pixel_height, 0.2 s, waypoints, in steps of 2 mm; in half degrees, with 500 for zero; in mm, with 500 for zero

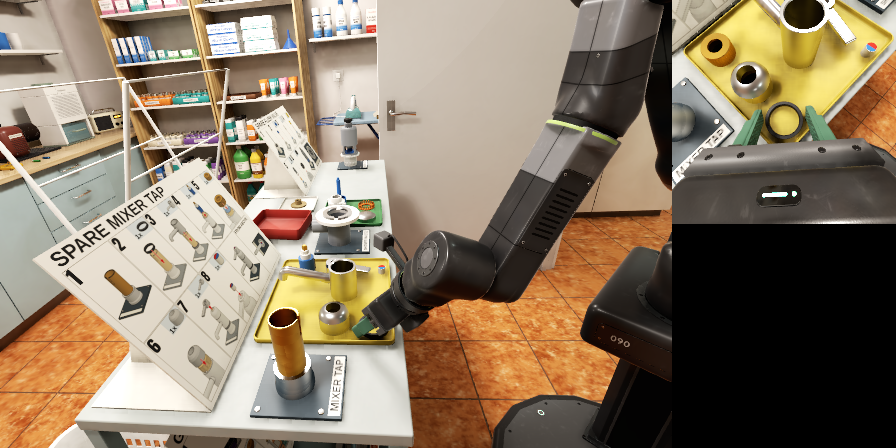R 33 427 466, -42 79 45, 73 0 68, 61. Camera 1308, -3 45 89, 100 8 0

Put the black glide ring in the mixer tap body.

R372318441500501500460
